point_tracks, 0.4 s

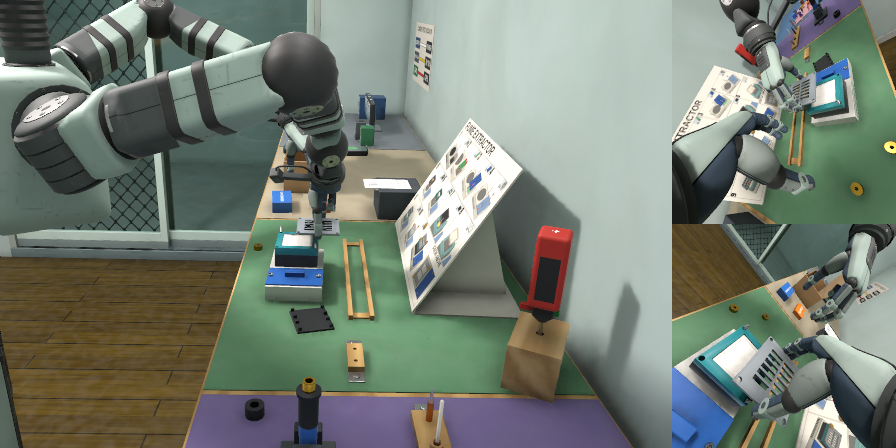R -33 1 1076, -3 93 36, 0 -36 93, 75, tips 12 -5 104, 20 83 105, 6 84 105, -8 34 50. L -70 -97 1190, -3 93 36, -68 -28 68, 66, tips 13 0 105, 20 -79 105, 5 -79 105, -8 -34 55. Base. Camera 495, 3 -93 -36
0: (318.9, 162.2, 1.032)
1: (317.1, 233.0, 1.031)
2: (318.4, 214.7, 1.120)
3: (0.012, -0.005, 0.104)
4: (0.020, 0.083, 0.105)
5: (0.006, 0.084, 0.105)
6: (-0.008, 0.034, 0.050)
10: (302.4, 119.8, 1.147)
11: (289.2, 172.3, 1.219)
12: (315.3, 181.6, 1.161)
13: (0.013, 0.000, 0.105)
14: (0.020, -0.079, 0.105)
15: (0.005, -0.079, 0.105)
16: (-0.008, -0.034, 0.055)
base: (0.000, 0.000, 0.000)

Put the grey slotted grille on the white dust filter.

0: (297.9, 165.6, 1.037)
1: (296.0, 234.6, 1.042)
2: (298.8, 219.2, 1.117)
3: (0.012, 0.010, 0.106)
4: (0.019, 0.076, 0.106)
5: (0.005, 0.079, 0.105)
6: (-0.009, 0.036, 0.047)
10: (302.5, 119.9, 1.147)
11: (289.2, 172.3, 1.220)
12: (315.3, 181.7, 1.161)
13: (0.013, 0.001, 0.105)
14: (0.020, -0.078, 0.105)
15: (0.005, -0.080, 0.105)
